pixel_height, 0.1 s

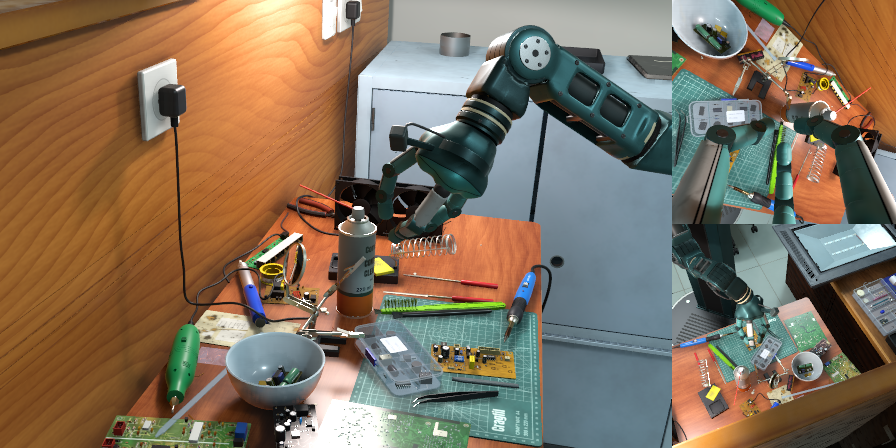R 91 390 907, -49 83 26, 18 -20 96, 26, tips 0 -21 153, 19 11 152, -19 11 152. Camera 563, 1 40 92, 100 -3 0

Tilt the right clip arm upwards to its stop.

done
